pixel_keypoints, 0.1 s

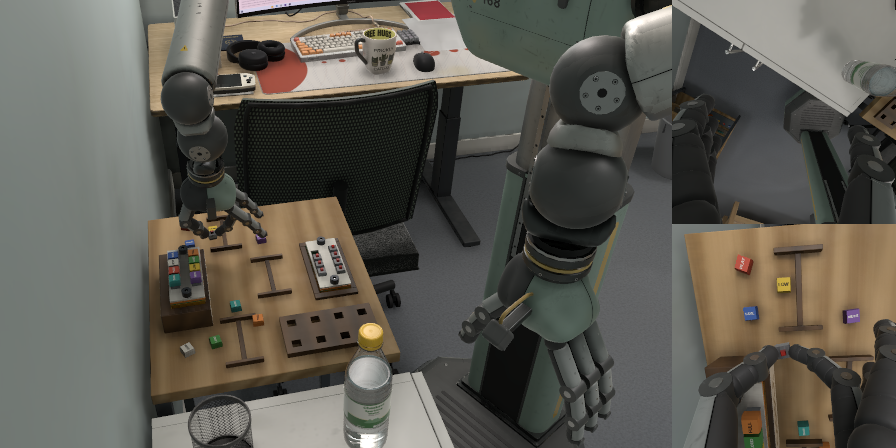R -225 11 1218, -8 62 78, 97 -13 21, 9, tips 0 -15 145, 23 89 140, 0 12 147, -23 88 140. L 196 151 689, -1 80 60, -65 -46 60, 126, tips 0 76 145, 23 -74 147, 0 -74 147, -23 -74 147. Camera 1629, 1 -80 -60

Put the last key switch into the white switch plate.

R402438495400505497410503494t500506498i500496502m500492497r500499500 L712590499633660499750786500
